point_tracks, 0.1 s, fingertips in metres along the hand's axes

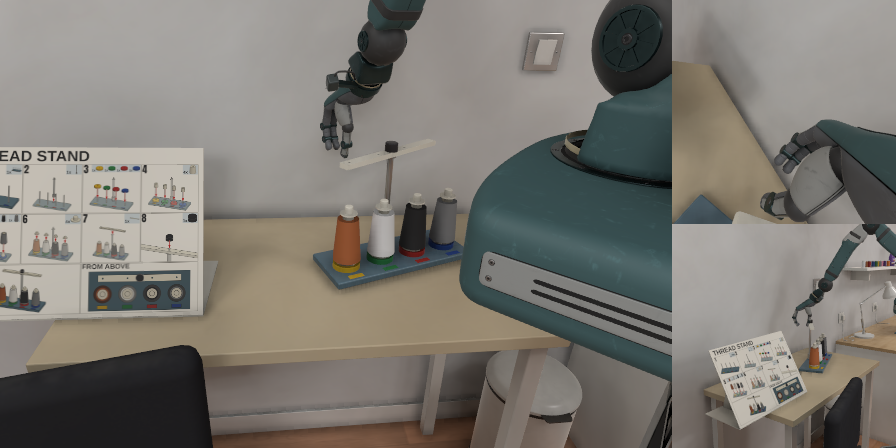R 5 -153 940, -3 90 44, -44 -41 80, 36, tips 15 21 125, 24 72 125, 6 72 125. Base. Camera 1309, 3 -90 -44
0: (339.5, 83.4, 0.887)
1: (343.7, 149.7, 0.917)
2: (331.2, 141.8, 0.962)
3 thumb: (0.015, 0.021, 0.125)
4 index: (0.024, 0.072, 0.125)
5 middle: (0.006, 0.072, 0.125)
base: (0.000, 0.000, 0.000)

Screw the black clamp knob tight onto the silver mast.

0: (339.9, 89.6, 0.891)
1: (344.1, 155.4, 0.922)
2: (331.6, 147.2, 0.967)
4 index: (0.024, 0.073, 0.126)
5 middle: (0.006, 0.073, 0.125)
